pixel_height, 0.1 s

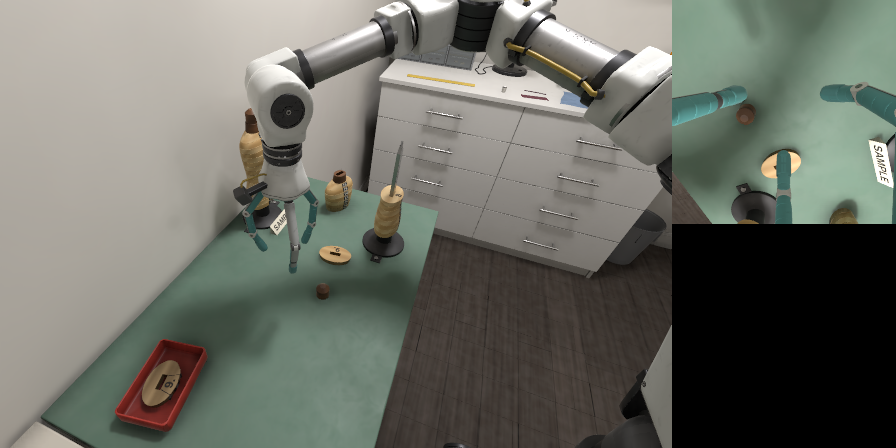R -70 485 483, -1 100 0, -31 0 95, 79, tips 0 -46 199, 40 22 200, -39 22 199. Base. Camera 604, 3 65 76, 100 -5 0

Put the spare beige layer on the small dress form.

R310236113500525499501t500499500i500500500m499500500 B500500500
